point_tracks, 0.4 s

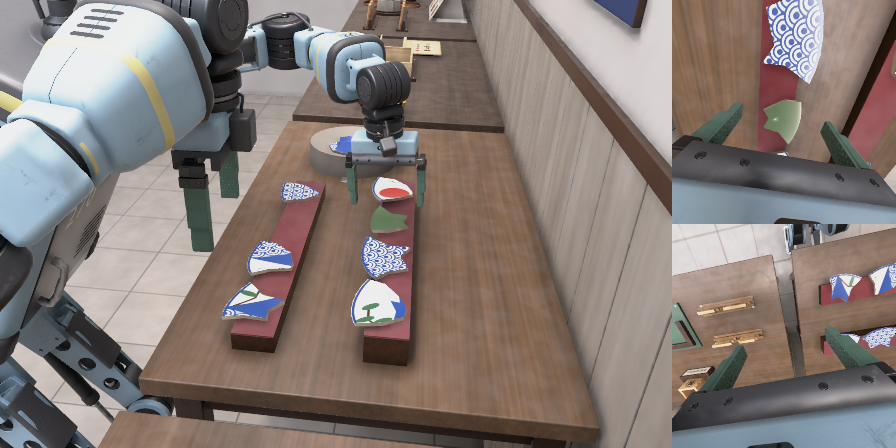R -129 -13 666, -1 87 49, 7 -49 87, 110. L 93 -48 1114, 7 87 48, -97 -5 23, 110. Base. Camera 625, 2 -87 -49
0: (206.4, 103.7, 0.607)
1: (200.3, 241.2, 0.609)
2: (229.6, 184.8, 0.723)
10: (383.8, 134.4, 1.056)
11: (351.0, 195.4, 1.129)
12: (421.9, 198.0, 1.099)
base: (0.000, 0.000, 0.000)

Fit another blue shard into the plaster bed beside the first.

0: (206.7, 104.8, 0.608)
1: (200.4, 242.2, 0.610)
2: (229.7, 185.6, 0.723)
10: (386.1, 167.1, 0.951)
11: (346.7, 230.6, 1.023)
12: (424.9, 237.7, 0.995)
